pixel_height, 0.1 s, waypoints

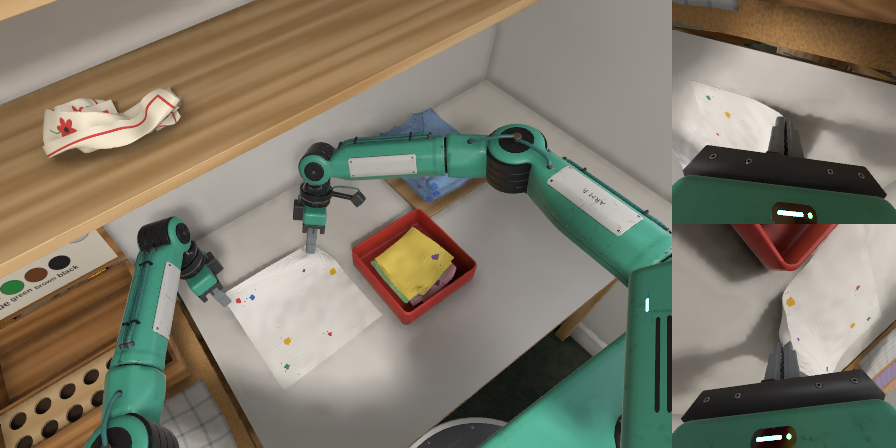R -116 884 568, -17 91 -37, 6 -36 -93, 2. L -299 884 444, 29 95 -12, -55 27 79, 2. Base. Camera 938, -5 81 58, 100 7 0

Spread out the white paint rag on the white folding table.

R305244033499506493499 L220294033500500500498 B500500500
